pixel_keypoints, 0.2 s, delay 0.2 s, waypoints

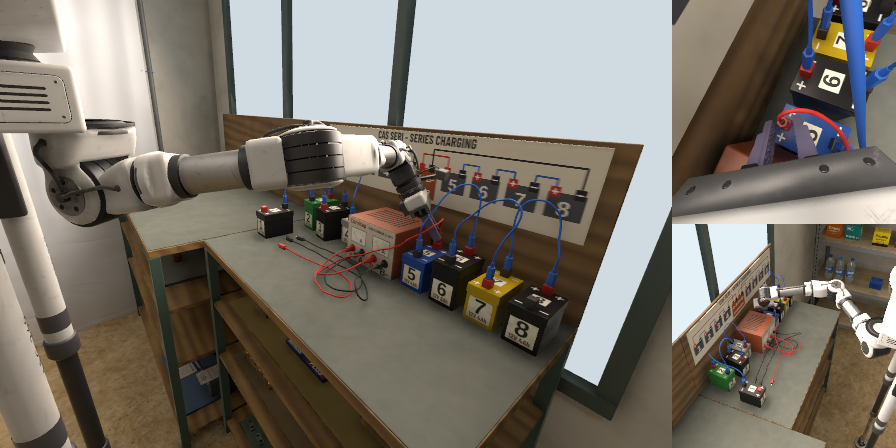R 256 25 801, 50 86 13, -30 31 -90, 25. Base. Camera 410, 4 -94 -33

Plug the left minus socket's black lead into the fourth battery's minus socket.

R573444497595501502594510494 B501500500
